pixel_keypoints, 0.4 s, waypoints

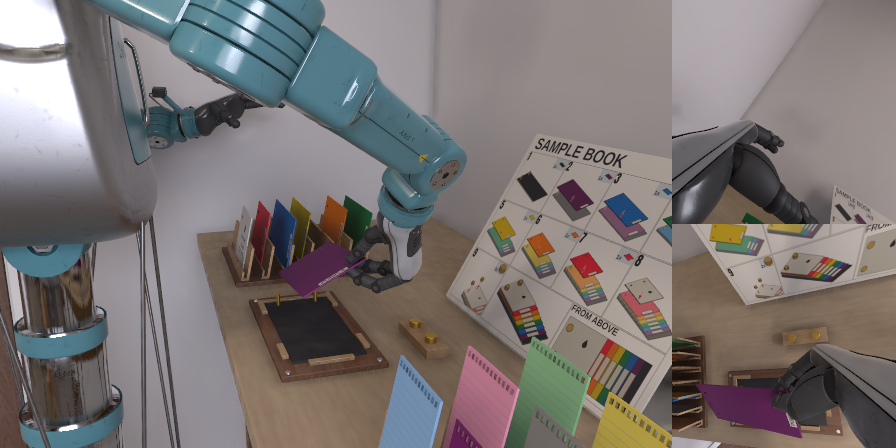R 28 51 858, -67 23 71, 49 85 19, 0, tips 15 42 124, 21 53 125, 3 53 125. L -154 -219 1226, 75 22 -62, -63 51 -59, 96, tips 15 12 123, 21 -106 124, 4 -106 125. Base. Camera 384, -1 -97 -25

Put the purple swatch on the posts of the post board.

R586587472508576466509598463t505535480i497476487m502488494 L381321500 B500500500
